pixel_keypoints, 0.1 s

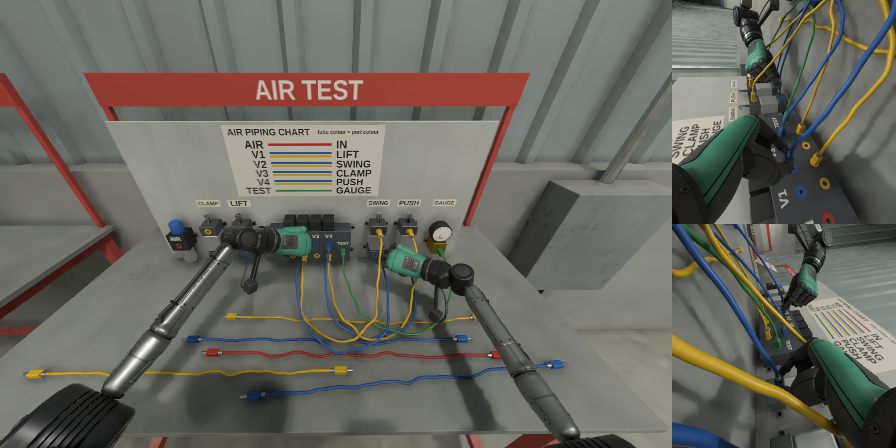R 143 119 689, -29 7 95, -89 -39 -24, 1, tips 14 36 124, 19 58 125, 6 45 63, -10 43 56, -22 42 51. L -100 76 660, -1 17 99, -100 1 -1, 2, tips 13 -35 124, 16 -58 126, 6 -45 63, -10 -43 56, -22 -42 51. Base. Head 0 30. Camera 1395, 0 -84 -54

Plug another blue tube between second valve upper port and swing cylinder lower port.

R564563517544559513541556517t503519493i501481492m500500501r500500500l501500500 L459536521463540517467540517t504480493i504522491m500501500r500501500l501501500 B500500500 E501500
